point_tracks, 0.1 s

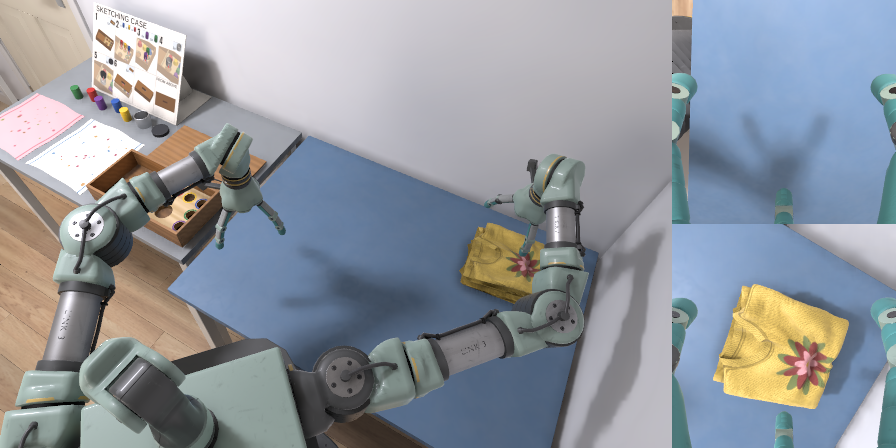R 449 -10 1062, 7 34 94, 84 48 -24, 142, tips 0 -82 146, 71 41 147, -71 41 147. L -207 -1 1024, -2 61 79, -29 -76 58, 142, tips 0 82 146, 71 -41 146, -71 -41 146. Base. Camera 1016, 1 -61 -79
0: (536.7, 199.6, 0.949)
1: (488.1, 203.2, 1.081)
2: (551.0, 235.0, 1.042)
3: (0.000, -0.082, 0.146)
4: (0.071, 0.041, 0.147)
5: (-0.071, 0.041, 0.147)
10: (238.8, 188.1, 0.929)
11: (241.3, 197.3, 1.071)
12: (253.2, 249.8, 0.978)
13: (0.000, 0.082, 0.146)
14: (0.071, -0.041, 0.146)
15: (-0.071, -0.041, 0.146)
base: (0.000, 0.000, 0.000)

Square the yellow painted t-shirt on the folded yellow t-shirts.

0: (534.8, 203.6, 0.958)
1: (488.6, 206.5, 1.092)
2: (547.8, 243.7, 1.044)
3: (0.000, -0.082, 0.147)
10: (238.7, 188.1, 0.929)
11: (241.1, 197.3, 1.071)
12: (253.3, 249.8, 0.978)
14: (0.071, -0.041, 0.147)
